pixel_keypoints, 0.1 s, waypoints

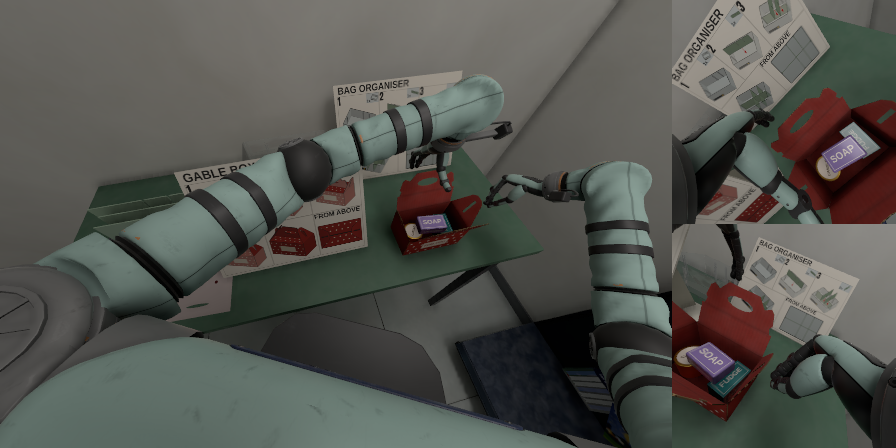R 400 -56 583, -40 57 72, -22 -82 53, 0, tips 12 34 104, 18 42 105, 3 41 104. L 223 -104 537, 10 81 58, 21 56 -80, 81, tips 13 31 89, 18 -110 90, 4 -110 91. Base. Camera 609, -2 -54 -84

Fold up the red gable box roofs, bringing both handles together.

R699414502654471501649462501t500503499i499497499m500499500 L597372539601460537579434532t500500500i500500500m500500500 B500500500
